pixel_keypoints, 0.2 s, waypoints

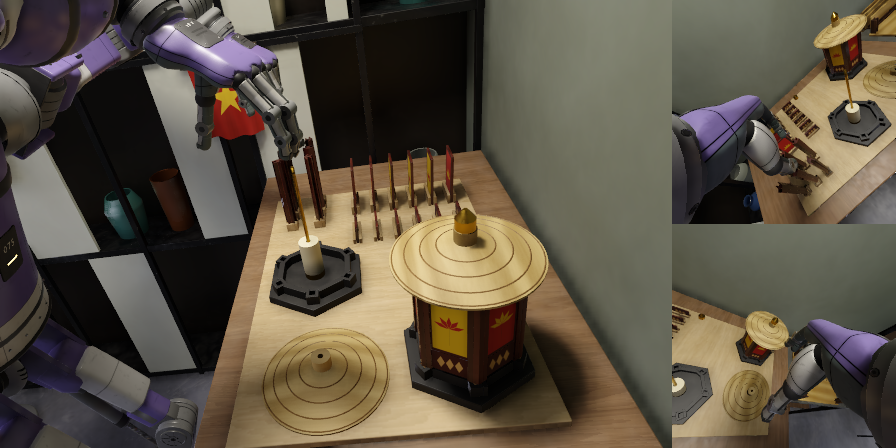R -101 -95 533, 14 83 55, 94 6 -34, 96, tips 15 -12 123, 21 106 124, 4 106 125, -13 107 122. L -137 -219 888, 14 83 54, -96 -1 26, 24, tips 15 -20 124, 15 -74 126, 6 -44 74, -10 -40 66. Base. Camera 564, -15 -83 -54

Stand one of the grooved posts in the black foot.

R383202484369370487458371481 L421258550427349548443349546t500496499i500506499m500500501r500500500 B500500500
